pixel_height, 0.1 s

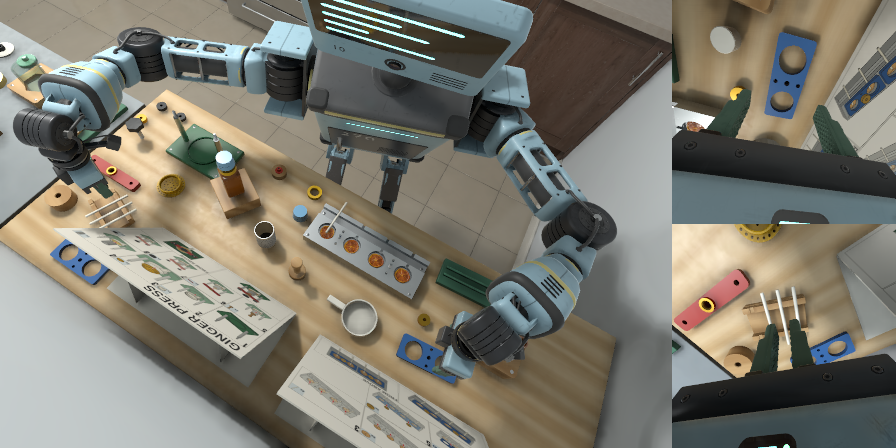R -489 765 447, 1 100 0, 64 0 -77, 15. L 295 783 93, 0 100 0, -42 0 -91, 76. Base. Camera 888, 7 89 44, 100 -8 0

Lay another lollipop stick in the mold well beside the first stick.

R096193089500503501500 L444350105 B500500500
